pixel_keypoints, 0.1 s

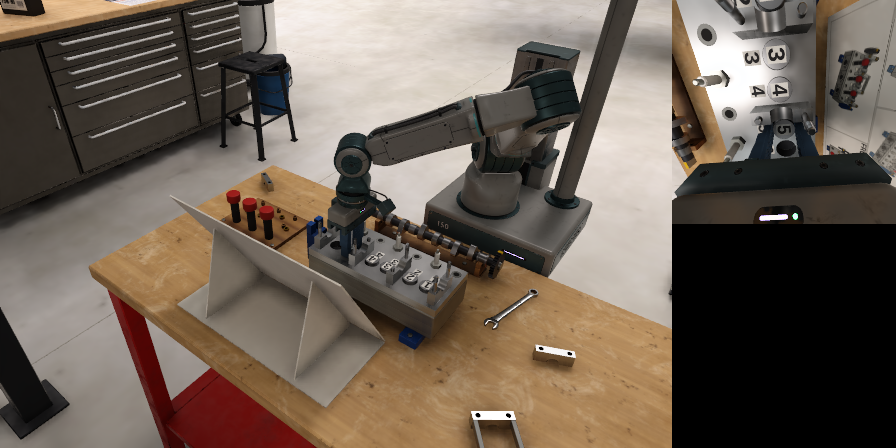R 34 51 1082, 0 81 58, -62 46 -64, 30. Base. Camera 783, 0 -81 -58

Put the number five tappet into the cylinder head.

R516464500523523504506544496 B500500500
